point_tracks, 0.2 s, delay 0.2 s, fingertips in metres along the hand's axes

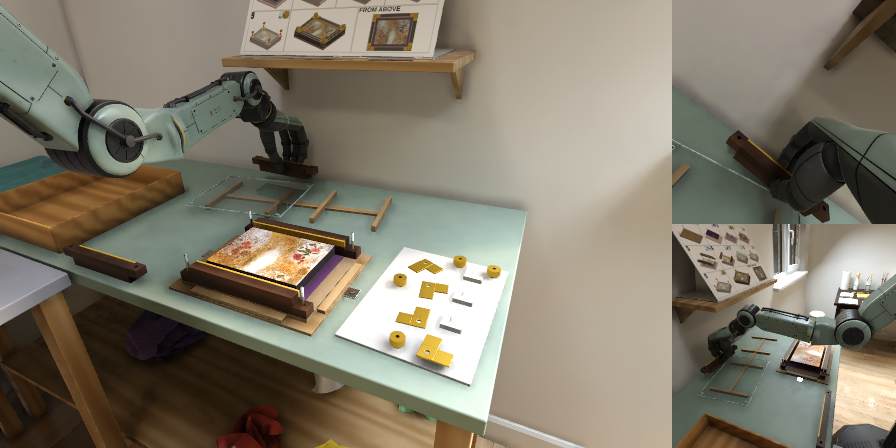R -133 -159 1056, 11 80 58, 44 -57 70, 17, tips 20 38 149, 27 74 150, 5 73 150, -16 73 145. Base. Camera 411, -3 -89 -46
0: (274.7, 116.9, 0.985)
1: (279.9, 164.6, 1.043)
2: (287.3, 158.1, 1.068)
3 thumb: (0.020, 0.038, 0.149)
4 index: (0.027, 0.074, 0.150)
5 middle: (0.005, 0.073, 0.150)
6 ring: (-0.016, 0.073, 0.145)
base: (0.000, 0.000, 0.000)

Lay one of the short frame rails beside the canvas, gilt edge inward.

0: (259.2, 121.7, 0.918)
1: (267.2, 171.0, 0.980)
2: (272.2, 166.8, 0.996)
3 thumb: (0.021, 0.056, 0.143)
4 index: (0.027, 0.063, 0.146)
5 middle: (0.005, 0.069, 0.148)
6 ring: (-0.016, 0.071, 0.145)
